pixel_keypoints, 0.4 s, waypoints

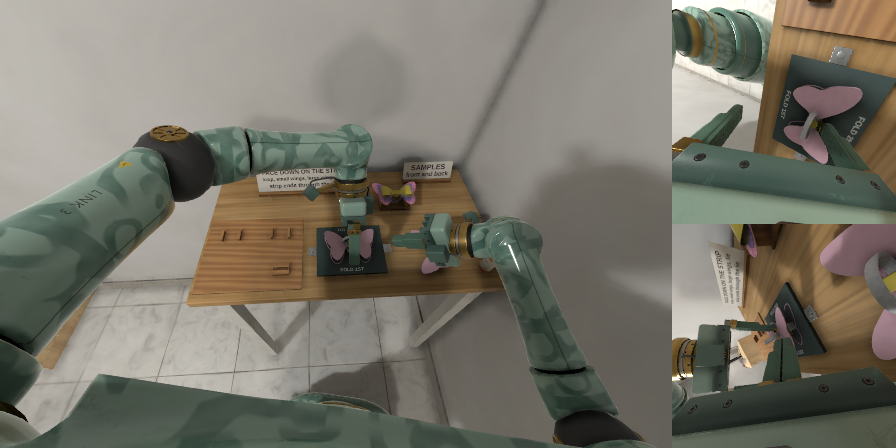R 143 38 579, -74 5 68, 51 70 50, 0. L 35 45 578, 4 90 44, -5 -44 90, 110. Base. Head 7 53. Camera 559, 0 -60 -80

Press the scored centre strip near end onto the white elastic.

R617523500559517497564529503 L515466490512505513517562542 B500500500 E499500
